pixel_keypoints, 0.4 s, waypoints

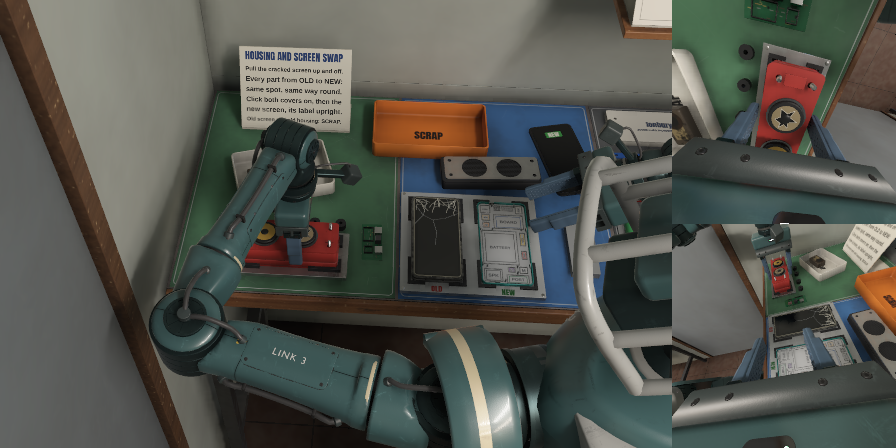R 292 -23 1131, -86 28 43, 6 -77 64, 52. L -60 22 1227, 1 63 78, -7 78 -63, 68. Base. Camera 1010, 0 -63 -77

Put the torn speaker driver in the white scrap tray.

R782437500 L458430487459541488464476489
